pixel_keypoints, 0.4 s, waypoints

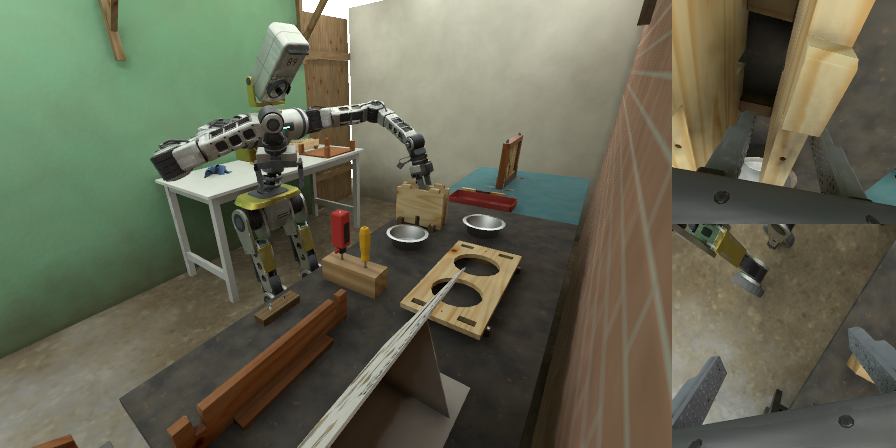R -168 -122 977, 2 75 67, 100 -6 4, 110. L 382 -137 1327, 28 94 20, 62 -34 70, 50. Base. Camera 561, -4 -91 -40

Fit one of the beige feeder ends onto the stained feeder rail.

R440388500 L582410502592449502585455502
